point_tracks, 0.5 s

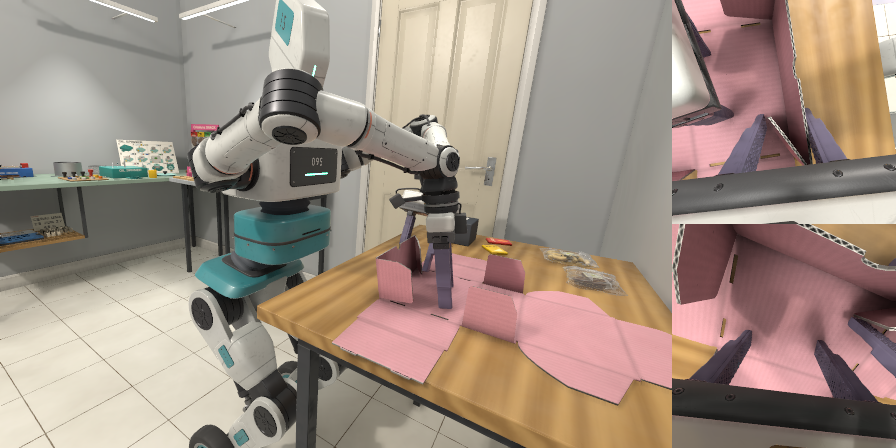R 225 137 643, 12 98 17, 36 -20 91, 93. L 185 92 751, -28 96 -3, -82 -23 52, 53. Base. Camera 1090, 5 -97 -24
0: (441.6, 232.8, 0.622)
1: (444.0, 302.0, 0.591)
2: (446.4, 279.7, 0.694)
10: (426.1, 213.5, 0.754)
11: (398.1, 257.3, 0.770)
12: (427.3, 266.2, 0.731)
base: (0.000, 0.000, 0.000)

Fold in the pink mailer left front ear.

0: (441.0, 238.7, 0.624)
1: (443.0, 307.9, 0.593)
2: (445.3, 284.6, 0.697)
10: (435.2, 187.9, 0.754)
11: (406.6, 232.1, 0.771)
12: (437.0, 240.0, 0.731)
